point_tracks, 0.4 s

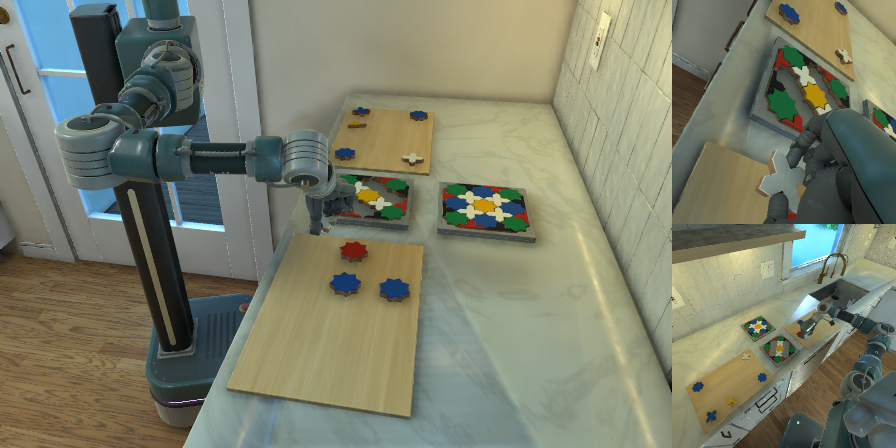R -22 4 968, 1 82 57, 36 -53 77, 15, tips 17 26 107, 17 67 108, 6 45 62, -10 42 56, -22 41 51. Base. Camera 610, -1 -82 -57
0: (322.2, 169.3, 0.899)
1: (320.1, 229.8, 0.954)
2: (326.9, 220.0, 0.981)
3: (0.017, 0.026, 0.107)
4: (0.017, 0.067, 0.108)
5: (0.006, 0.045, 0.062)
6: (-0.010, 0.042, 0.056)
7: (-0.022, 0.041, 0.051)
base: (0.000, 0.000, 0.000)

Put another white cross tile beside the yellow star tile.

0: (337.9, 152.7, 0.954)
1: (339.0, 209.0, 1.015)
2: (338.1, 203.6, 1.031)
3: (0.018, 0.031, 0.104)
4: (0.019, 0.060, 0.105)
6: (-0.010, 0.043, 0.055)
7: (-0.022, 0.042, 0.051)
